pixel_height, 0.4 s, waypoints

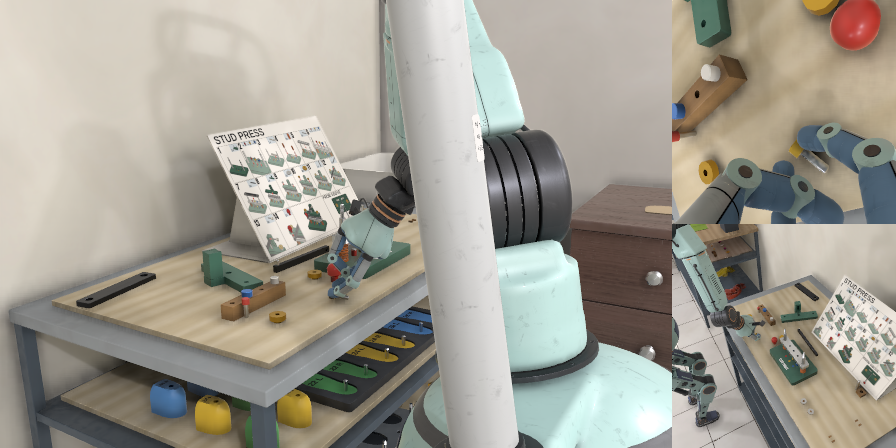R -18 399 1128, -59 80 10, 79 60 -14, 30, tips 0 28 102, 17 10 147, -18 10 147. Base. Camera 441, -1 25 97, 100 3 0

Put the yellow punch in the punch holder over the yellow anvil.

R329282042492500449501t500500499i501500500m500500500 B500500500
